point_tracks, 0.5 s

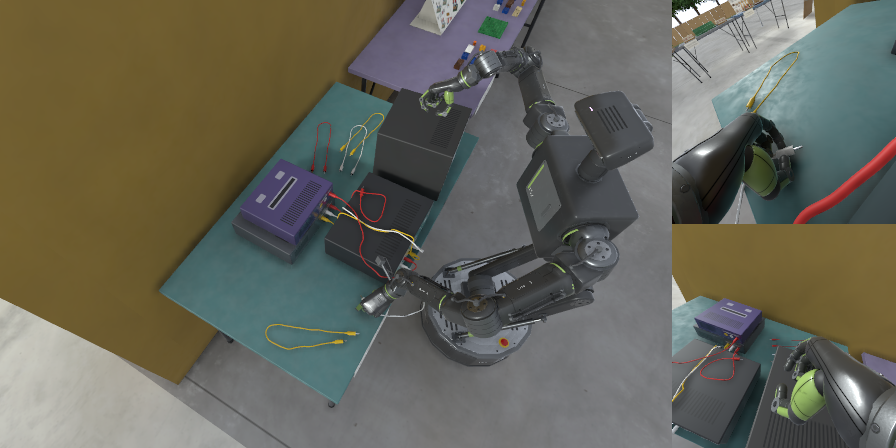R 322 -368 1354, -20 78 59, -87 -43 26, 11, tips 17 29 106, 17 66 108, 6 44 74, -10 40 66, -21 39 59. L 106 285 1447, -18 30 94, 76 -57 32, 0, tips 18 -36 105, 20 -57 107, 6 -45 63, -10 -43 56, -22 -42 51. Base. Camera 1391, 0 -51 -86
0: (444.1, 77.7, 1.283)
1: (435.3, 114.9, 1.349)
2: (426.8, 111.7, 1.358)
3: (0.017, 0.029, 0.106)
4: (0.017, 0.066, 0.108)
5: (0.006, 0.044, 0.074)
6: (-0.010, 0.040, 0.066)
7: (-0.021, 0.039, 0.059)
10: (373.3, 298.2, 1.335)
11: (366.5, 300.7, 1.450)
12: (362.4, 304.2, 1.444)
13: (0.018, -0.036, 0.105)
14: (0.020, -0.057, 0.107)
15: (0.006, -0.045, 0.063)
16: (-0.010, -0.043, 0.056)
17: (-0.022, -0.042, 0.051)
base: (0.000, 0.000, 0.000)

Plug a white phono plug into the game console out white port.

0: (444.1, 77.7, 1.283)
1: (435.4, 114.9, 1.349)
2: (426.8, 111.6, 1.357)
10: (373.2, 298.5, 1.339)
11: (367.2, 300.3, 1.456)
12: (361.6, 305.1, 1.447)
13: (0.017, -0.030, 0.106)
14: (0.019, -0.063, 0.107)
16: (-0.011, -0.042, 0.056)
